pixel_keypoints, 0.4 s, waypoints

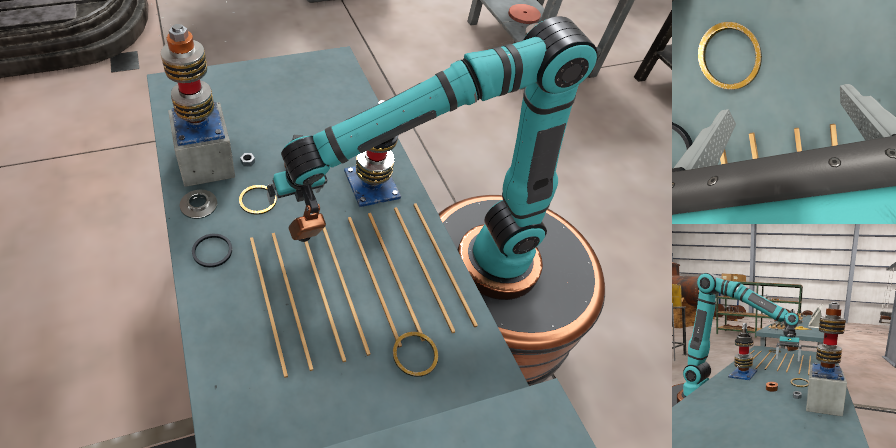R -103 -76 1344, -18 26 95, 93 -26 24, 110. Camera 1111, 4 -62 -79

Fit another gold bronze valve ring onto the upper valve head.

R421424563396456560444441556
